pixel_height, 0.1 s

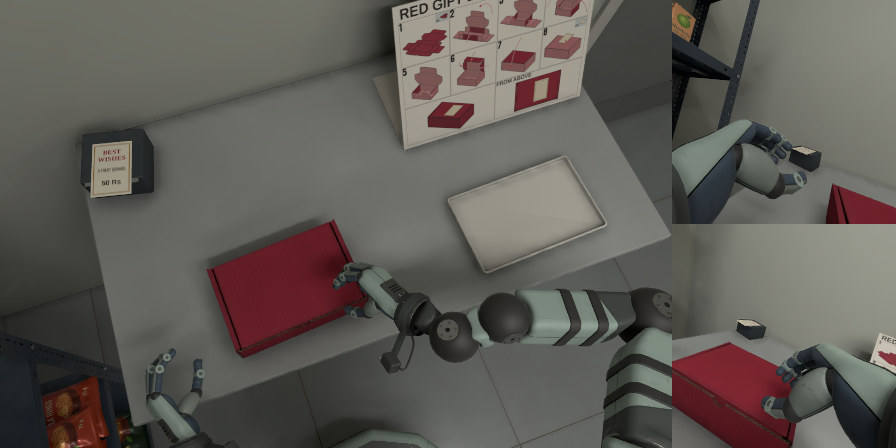R 29 882 208, -60 80 1, -37 -29 88, 31, tips 13 18 104, 17 60 105, 3 61 105, -11 62 102. L -225 889 105, 16 25 95, 88 41 -26, 30, tips 13 -18 104, 18 -61 105, 3 -60 106, -11 -62 102. Base. Camera 1038, 2 93 36, 100 -2 0

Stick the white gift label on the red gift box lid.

R344296157500500500501t500500500i500500500m500500500r500500500 L183360150500500500499t500500500i500500500m500500500r500500500 B524509465
